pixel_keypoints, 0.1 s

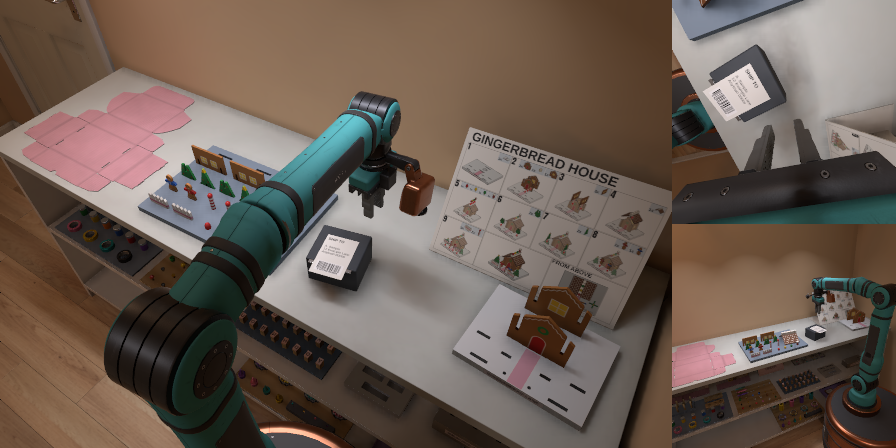R 80 -37 1114, 5 70 71, 58 -60 55, 28. Camera 959, -5 -69 -72

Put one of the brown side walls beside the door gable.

R502384538499458536511439536
